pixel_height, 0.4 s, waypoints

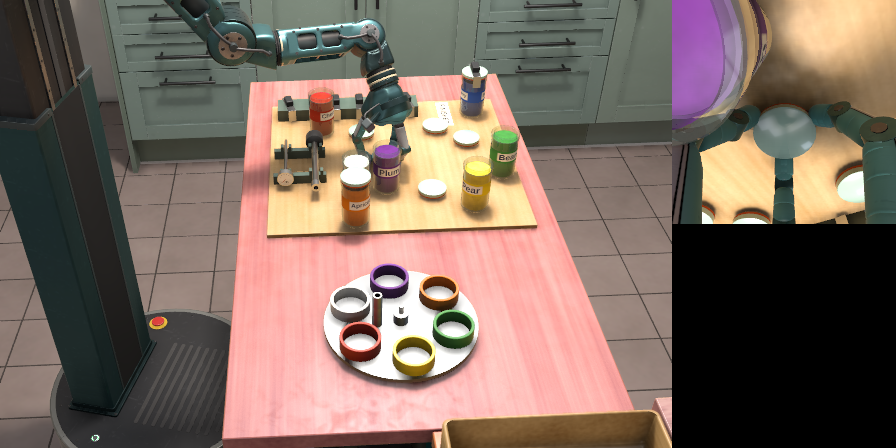R 86 932 1422, 0 100 0, -56 0 83, 49, tips 0 -32 152, 29 17 152, -29 17 152. Base. Camera 962, -1 61 79, 100 2 0

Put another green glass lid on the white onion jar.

R386119120500500500485t500513496i485491494m515491495 B499500500
